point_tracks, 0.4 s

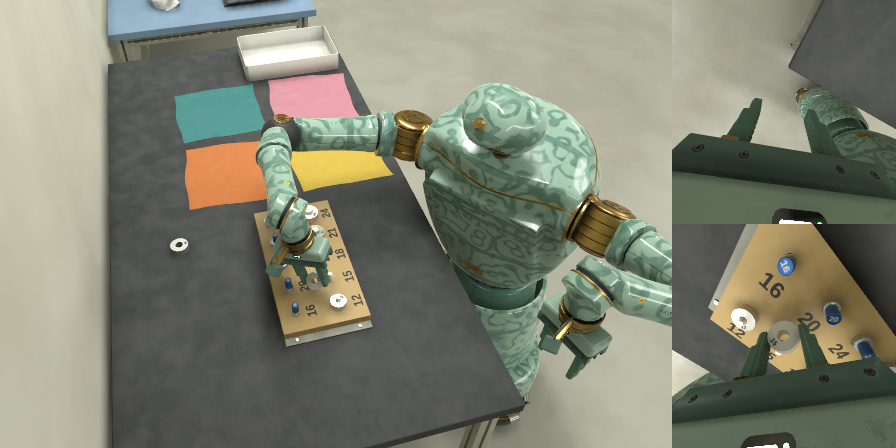R -46 120 1292, 24 67 70, -92 -8 39, 38. L 396 237 1058, 1 69 72, -50 -62 60, 57. Base. Camera 1078, 0 -69 -72
0: (298.4, 242.2, 1.208)
1: (326.0, 279.6, 1.281)
2: (301.9, 276.5, 1.304)
10: (576.7, 317.5, 0.971)
11: (542.2, 340.3, 1.081)
12: (573.9, 373.1, 1.034)
base: (0.000, 0.000, 0.000)

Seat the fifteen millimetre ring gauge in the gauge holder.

0: (301.1, 232.6, 1.222)
1: (324.6, 276.1, 1.283)
2: (303.7, 276.4, 1.297)
